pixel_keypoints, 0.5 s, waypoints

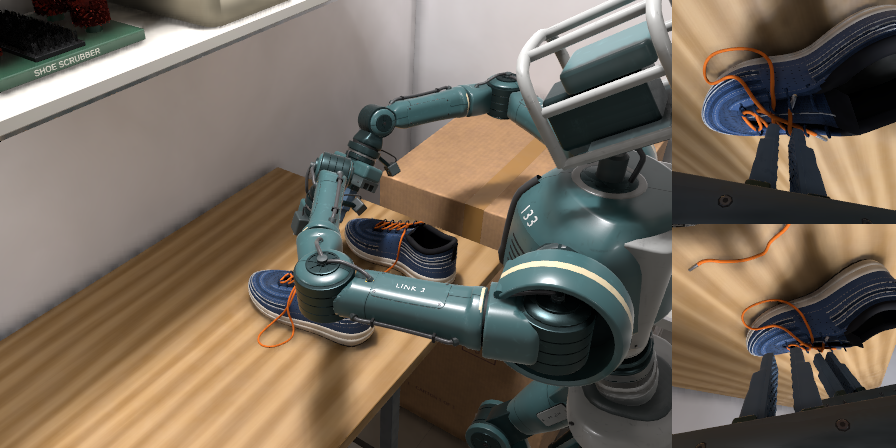R -1 -19 1344, -40 91 11, 61 36 -71, 14. L -61 82 1269, -27 84 47, 30 53 -79, 11. Base. Camera 919, -3 -82 -57

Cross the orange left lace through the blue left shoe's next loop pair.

R522405500 L479489496467575497463558500 B500500500
